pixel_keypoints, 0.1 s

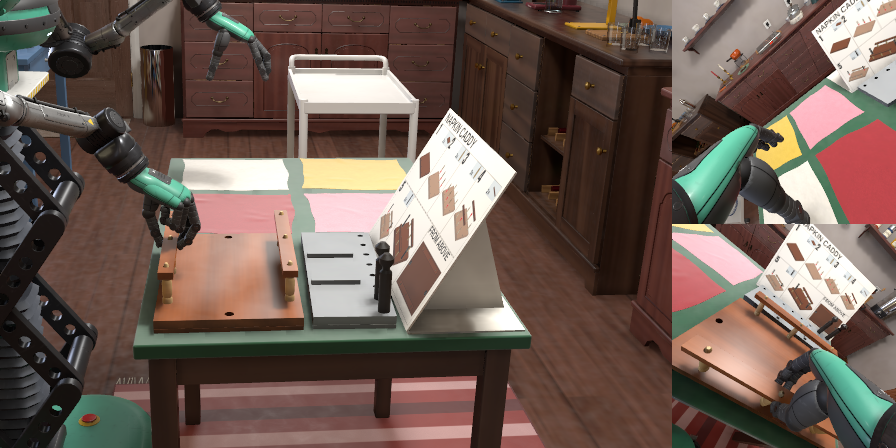R -279 27 1538, -3 93 36, 100 0 8, 18, tips 16 28 124, 25 60 126, 7 61 125, -10 43 56, -22 41 51. L -211 -320 1943, -2 94 34, -99 2 -12, 96, tips 15 12 123, 21 -106 124, 4 -106 125, -13 -107 122, -28 -104 102. Base. Camera 1406, 3 -94 -34

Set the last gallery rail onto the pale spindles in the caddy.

R333424500330524501343524500t504530489i496482493m499488494r500500500l500500500 L401193500375277500428277500 B500500500
